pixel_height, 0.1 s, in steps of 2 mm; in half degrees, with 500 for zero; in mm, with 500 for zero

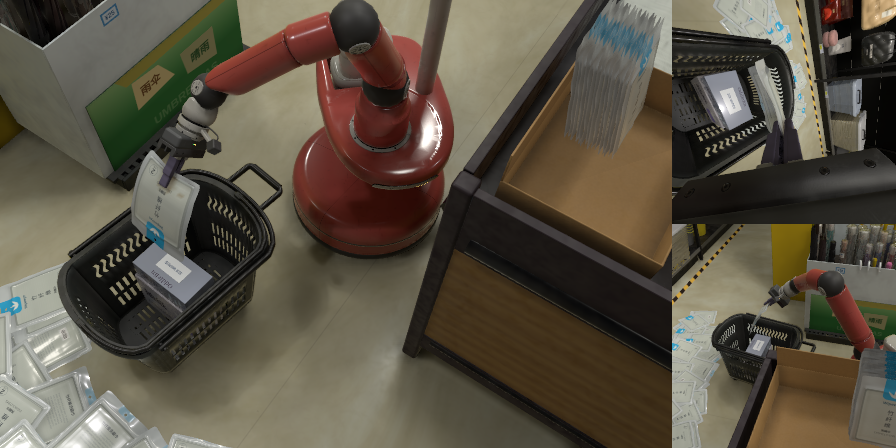R -351 1209 837, -46 67 -59, -41 -75 -53, 2. Camera 1817, 2 86 52, 100 -2 0

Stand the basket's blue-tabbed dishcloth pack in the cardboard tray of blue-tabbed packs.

R163167331499500500498
